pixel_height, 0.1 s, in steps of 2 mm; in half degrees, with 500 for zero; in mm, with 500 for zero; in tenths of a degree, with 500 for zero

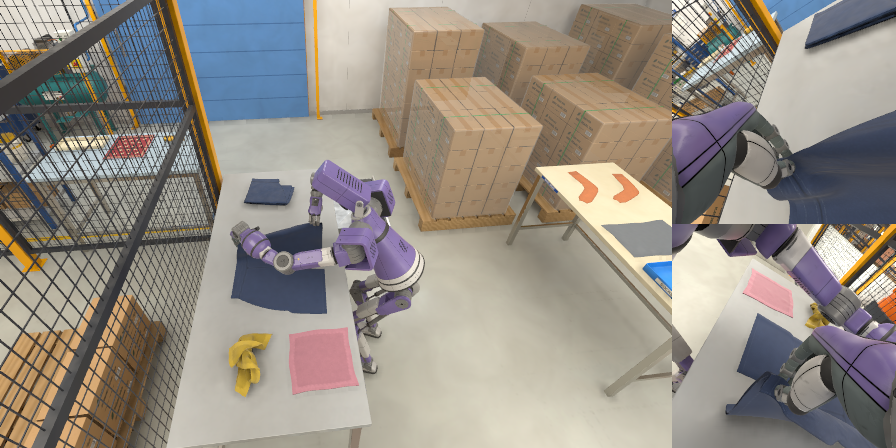R -87 1228 1354, 0 100 0, -17 0 -99, 0, tips 16 45 121, 20 61 125, 4 59 124, -13 57 122. L -497 1358 1316, 0 100 0, 57 0 -82, 0, tips 18 -45 122, 21 -60 125, 4 -56 124, -12 -52 122. Base. Camera 2262, 0 68 74, 100 -1 0

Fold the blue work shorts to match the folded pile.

R317221517500500500500t503520489i500483493m501493497r500500500 L241243452500500500500t501477488i499519492m500507497r500499500 B489524500
